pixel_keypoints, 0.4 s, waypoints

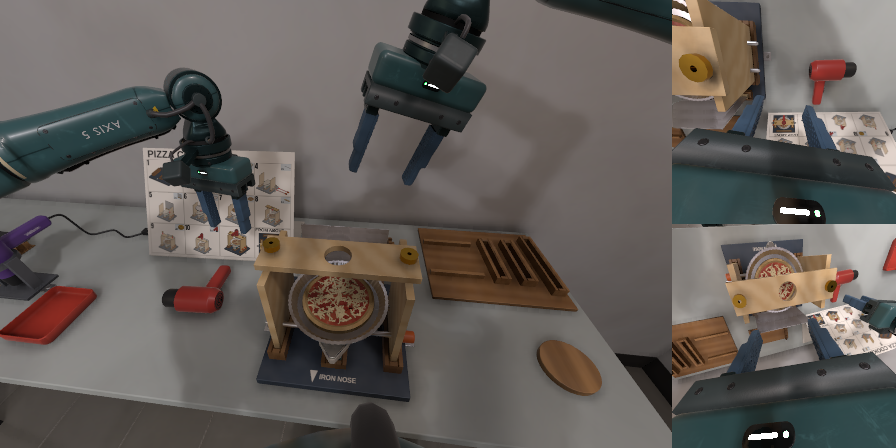R 61 -73 333, -28 70 66, -96 -19 -20, 65. L -193 -3 471, 0 82 58, -95 -18 26, 55. Base. Camera 1297, 0 -79 -61

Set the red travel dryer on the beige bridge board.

R587159359549363443475324277 L371466728369537678401543699 B500500500
